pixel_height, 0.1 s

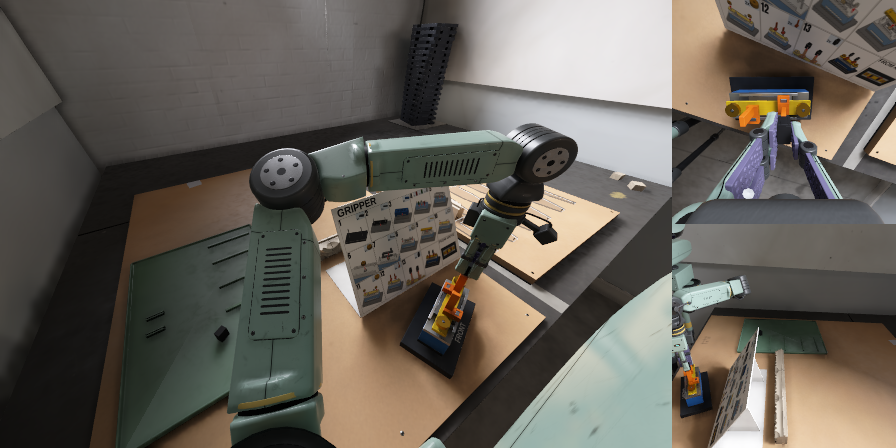R 287 372 330, -1 100 1, 61 0 79, 15. Base. Camera 577, 0 62 79, 100 0 0

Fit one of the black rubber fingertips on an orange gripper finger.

R469266199501500501492
